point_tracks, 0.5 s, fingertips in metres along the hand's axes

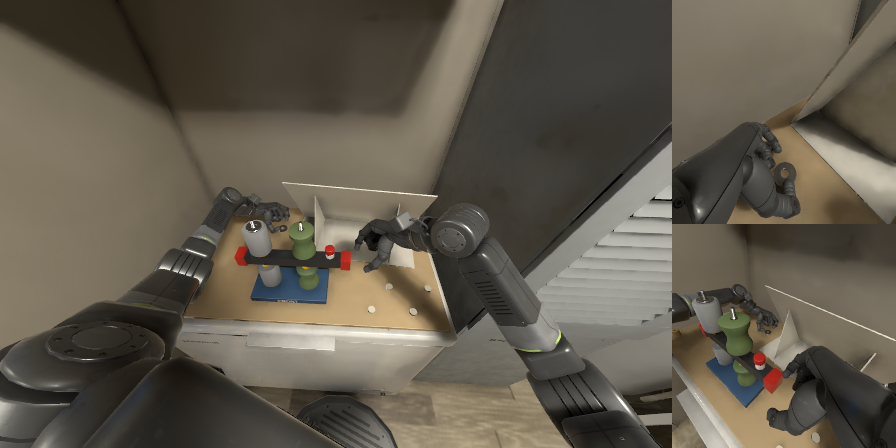R 63 76 524, -48 72 50, -29 -67 68, 32, tips 16 15 124, 15 79 125, 6 43 74, -10 40 66, -22 39 59. L -200 8 862, 46 76 46, -40 64 -66, 26, tips 16 -18 107, 16 -75 108, 6 -43 74, -10 -40 66, -21 -39 60. Base. Head 23 44. Camera 1481, 0 -72 -70
0: (393.6, 218.1, 0.463)
1: (366.3, 264.2, 0.506)
2: (358.2, 247.2, 0.541)
3 thumb: (0.016, 0.015, 0.124)
4 index: (0.015, 0.079, 0.125)
5 middle: (0.006, 0.043, 0.074)
6 ring: (-0.010, 0.040, 0.066)
7 little: (-0.022, 0.039, 0.059)
10: (264.1, 199.8, 0.806)
11: (279.7, 228.9, 0.847)
12: (286.2, 221.2, 0.876)
13 thumb: (0.016, -0.018, 0.107)
14 index: (0.016, -0.075, 0.108)
15 middle: (0.006, -0.043, 0.074)
16 ring: (-0.010, -0.040, 0.066)
17 little: (-0.021, -0.039, 0.060)
base: (0.000, 0.000, 0.000)
head: (0.409, 0.769)

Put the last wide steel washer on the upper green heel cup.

0: (393.6, 218.1, 0.463)
1: (366.2, 264.4, 0.506)
2: (358.1, 247.3, 0.541)
3 thumb: (0.016, 0.015, 0.125)
7 little: (-0.022, 0.039, 0.060)
10: (263.6, 200.8, 0.807)
11: (279.2, 229.8, 0.847)
12: (285.7, 222.2, 0.877)
15 middle: (0.006, -0.044, 0.073)
16 ring: (-0.010, -0.040, 0.065)
17 little: (-0.021, -0.039, 0.059)
